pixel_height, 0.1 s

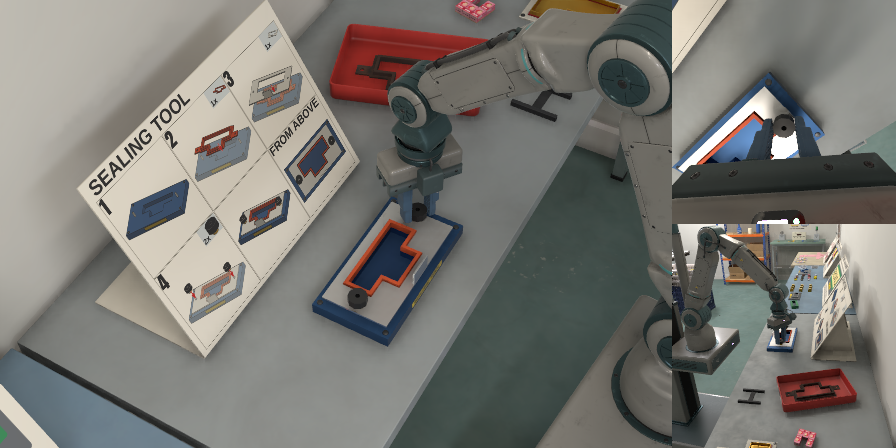R 82 1146 999, 0 100 -1, 92 0 38, 27. Base. Camera 1194, -2 76 65, 100 3 0

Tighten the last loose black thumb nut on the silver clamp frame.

R417208047501561499494 B500500500
